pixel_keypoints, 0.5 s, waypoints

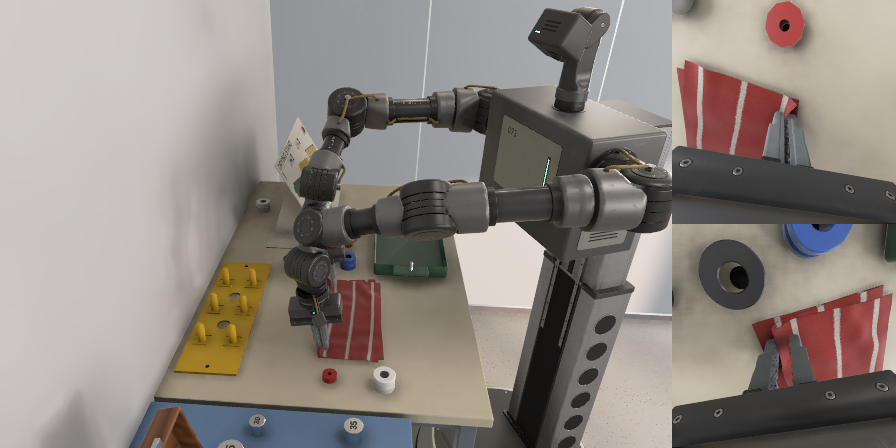R -20 152 1393, 14 87 48, 99 -10 -11, 15. L -30 266 1188, 14 86 48, -99 10 11, 2. Base. Camera 838, 0 -87 -49

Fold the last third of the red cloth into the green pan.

R483526499478586500501583498 L475613499470678501497674498 B499500501
